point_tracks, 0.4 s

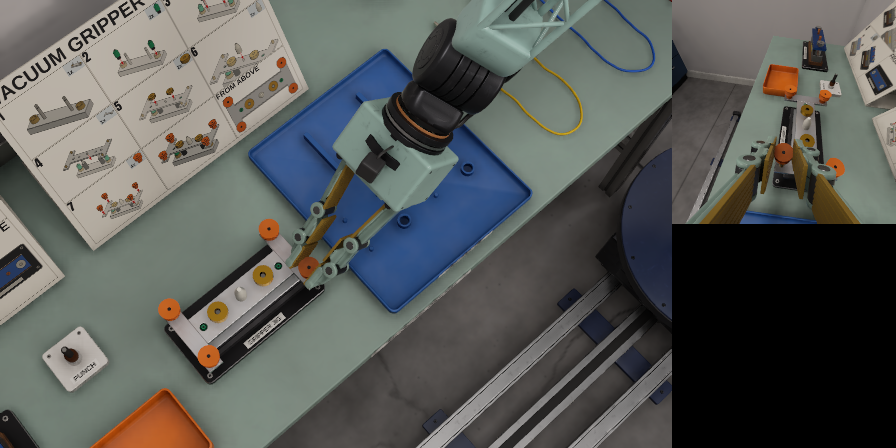R -32 51 1229, -52 68 51, -66 -70 27, 26. Base. Camera 1301, 0 -36 -93
0: (358.9, 198.3, 1.168)
1: (322.4, 273.2, 1.223)
2: (300.0, 248.9, 1.235)
base: (0.000, 0.000, 0.000)

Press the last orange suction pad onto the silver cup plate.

0: (359.4, 199.9, 1.177)
1: (316.2, 267.5, 1.234)
2: (306.4, 256.7, 1.240)
